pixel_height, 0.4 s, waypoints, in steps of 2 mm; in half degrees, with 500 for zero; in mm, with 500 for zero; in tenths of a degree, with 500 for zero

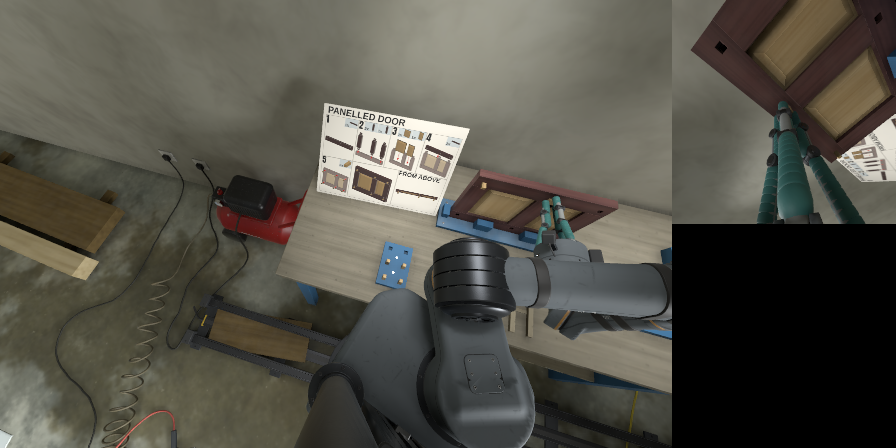R 558 664 349, 28 16 95, -6 99 -15, 12. Base. Camera 1720, 0 91 41, 100 0 0

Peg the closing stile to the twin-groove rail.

R552200528500500500488
